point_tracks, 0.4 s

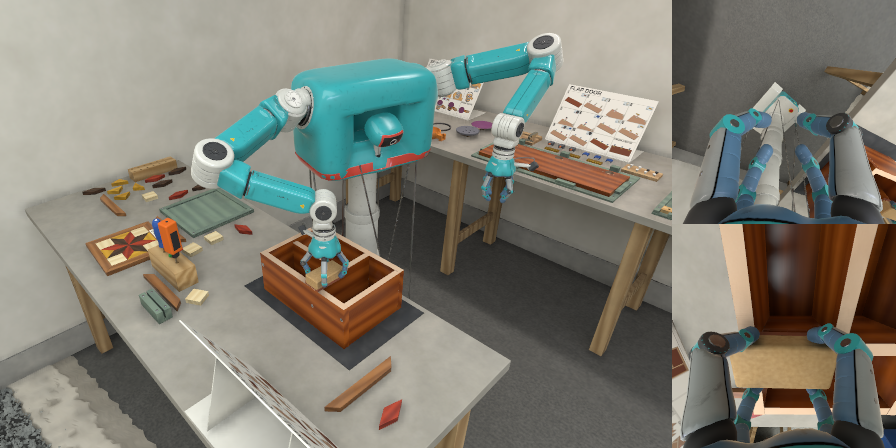R -29 138 1315, 1 85 52, 100 0 -3, 71, tips 0 -43 123, 41 0 122, 0 41 123, -39 0 122. L 483 -87 1448, 1 86 51, 44 46 -78, 42, tips 0 28 123, 27 0 123, 0 -27 123, -28 0 123. Base. Camera 967, -2 -85 -52
0: (323.3, 236.5, 1.252)
1: (307.8, 273.1, 1.316)
2: (341.0, 273.2, 1.314)
3: (0.000, -0.043, 0.123)
4: (0.041, 0.000, 0.122)
5: (0.000, 0.041, 0.123)
6: (-0.039, 0.000, 0.122)
10: (501.4, 157.3, 1.386)
11: (502.2, 198.4, 1.424)
12: (488.0, 190.0, 1.472)
13: (0.000, 0.028, 0.123)
14: (0.027, 0.000, 0.123)
15: (0.000, -0.027, 0.123)
16: (-0.028, 0.000, 0.123)
base: (0.000, 0.000, 0.000)

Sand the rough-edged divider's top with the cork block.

0: (318.9, 225.0, 1.224)
1: (306.0, 262.8, 1.288)
2: (334.3, 263.0, 1.286)
3: (0.000, -0.008, 0.110)
4: (-0.011, 0.000, 0.092)
5: (0.005, -0.010, 0.093)
6: (0.008, 0.000, 0.098)
10: (501.4, 157.4, 1.385)
11: (502.2, 198.5, 1.423)
12: (488.0, 190.2, 1.471)
13: (0.000, 0.027, 0.123)
